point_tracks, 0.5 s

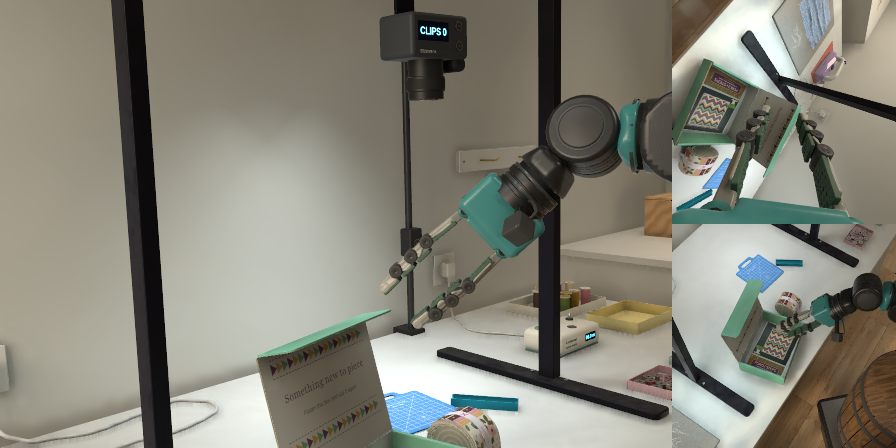R 85 81 833, -70 67 24, -68 -73 8, 40. Camera 525, -4 -99 -13
0: (489.9, 223.4, 0.804)
1: (428.6, 314.4, 0.831)
2: (392.4, 275.4, 0.835)

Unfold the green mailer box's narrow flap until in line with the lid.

0: (481.9, 280.6, 0.885)
1: (400.6, 336.4, 0.918)
2: (382.6, 291.8, 0.921)
